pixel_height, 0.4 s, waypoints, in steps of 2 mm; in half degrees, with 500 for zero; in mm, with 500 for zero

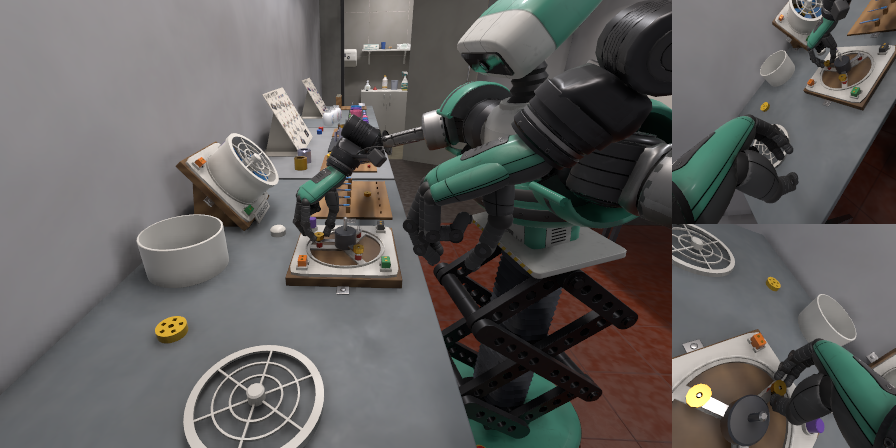R -41 327 639, 0 100 -1, -91 0 -41, 17, tips 16 30 124, 24 63 125, 6 62 125, -10 42 56, -22 42 51. L 124 188 314, 0 100 1, 87 0 -49, 24, tips 15 -27 124, 24 -67 125, 6 -66 125, -10 -41 66, -21 -39 60. Camera 1237, -1 43 90, 100 1 0

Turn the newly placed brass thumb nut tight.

R318231455500499500505t500499500i500503500m500502500r500500500l500500500 L453252524500500500501t500501500m500500500l500500500
